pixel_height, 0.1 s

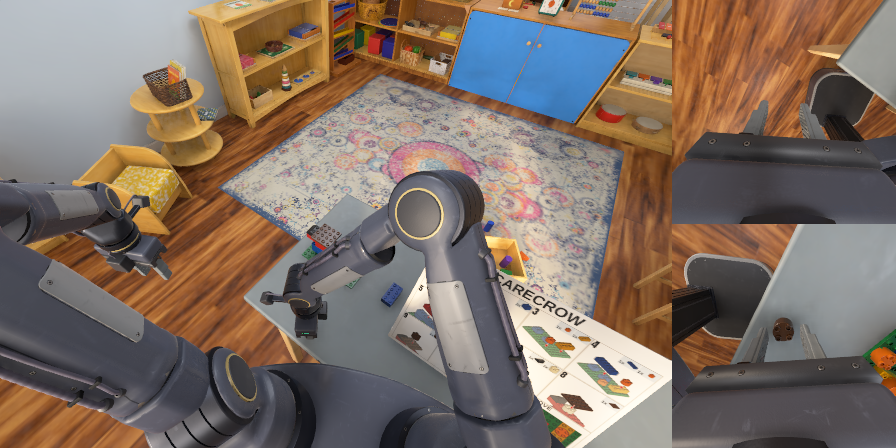R -64 737 254, 0 100 0, 1 0 100, 46. L -414 581 321, 0 100 0, 98 0 -19, 45. Base. Camera 768, 0 78 62, 100 0 0

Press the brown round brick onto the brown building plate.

R310325019500500500500 L154271187500500500500 B500500500
